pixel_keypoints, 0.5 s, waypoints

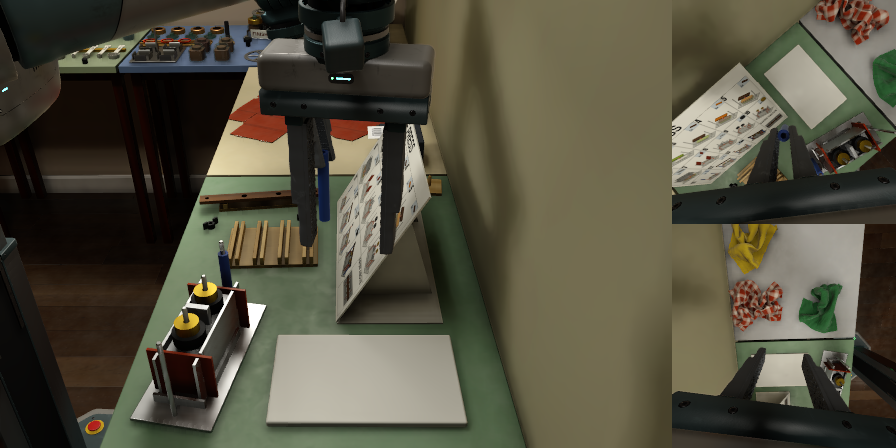R 10 8 556, 1 84 55, -98 -9 16, 60. L -22 -104 958, 21 88 42, -55 46 -70, 17. Base. Camera 758, -1 -84 -54

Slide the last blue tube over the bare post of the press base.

R511325501556519501468506501 L468286500480405502491393498 B383460504
